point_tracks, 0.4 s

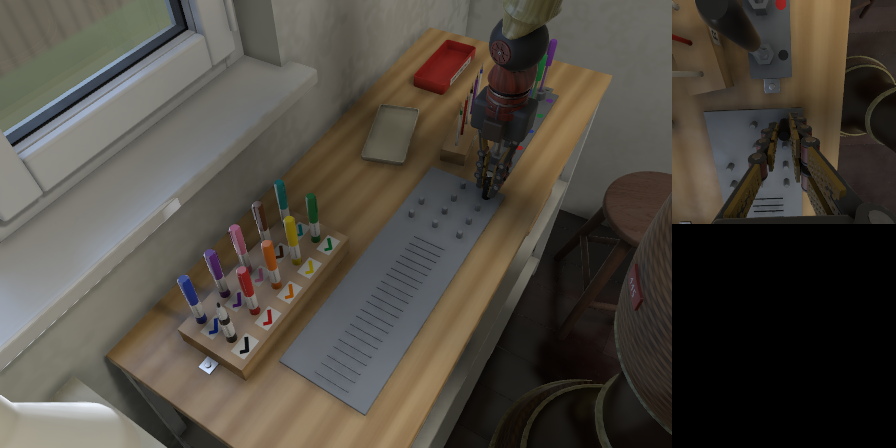R 281 -80 984, 6 66 75, 83 38 -41, 15. Camera 755, -6 -65 -76
0: (499.4, 127.5, 0.895)
1: (479.4, 176.1, 0.992)
2: (497.5, 182.9, 0.977)

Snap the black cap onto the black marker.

0: (499.8, 128.1, 0.893)
1: (483.6, 178.2, 0.987)
2: (493.9, 182.1, 0.979)
